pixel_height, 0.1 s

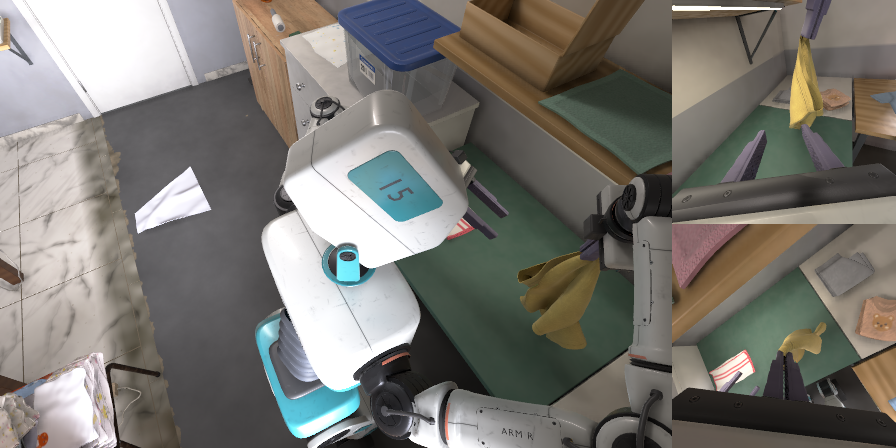R 457 617 365, 24 94 26, -18 31 -94, 4. L 364 745 528, 73 47 -49, -56 0 -83, 65. Base. Camera 1452, -3 81 58, 100 4 0

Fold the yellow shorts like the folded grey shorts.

R588251835500500500502 L494228711500496500497 B500500500
